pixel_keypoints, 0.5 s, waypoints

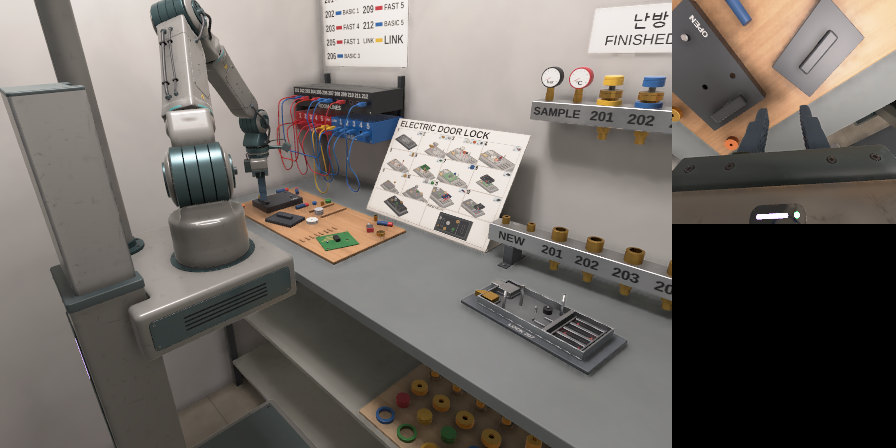R -226 -92 1306, 5 92 39, 16 38 -91, 35. Base. Camera 511, -5 -92 -40

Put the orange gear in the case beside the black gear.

R399404569405452566404461568 B500500500
